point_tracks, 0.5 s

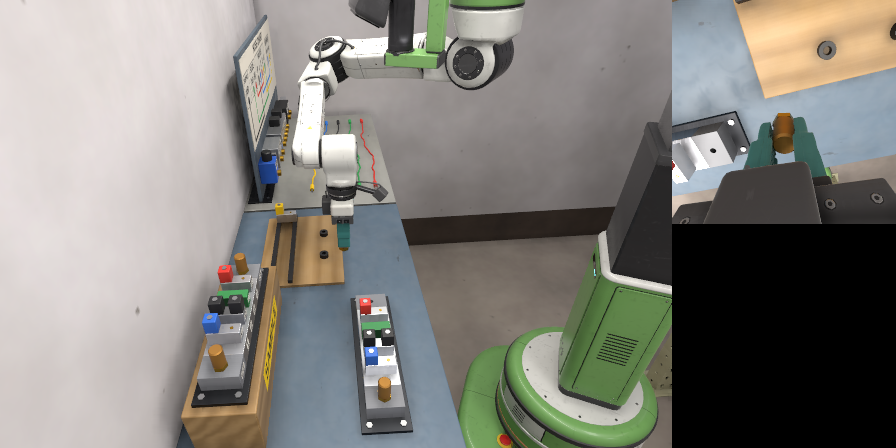R 19 34 1000, 5 82 57, 3 -57 82, 22. Base. Camera 1576, -5 -82 -56
0: (341.1, 194.4, 0.932)
1: (342.9, 242.6, 0.983)
2: (343.1, 232.3, 1.018)
base: (0.000, 0.000, 0.000)

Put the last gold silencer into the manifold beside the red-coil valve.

0: (360.8, 217.3, 0.854)
1: (364.7, 264.5, 0.915)
2: (358.4, 260.4, 0.928)
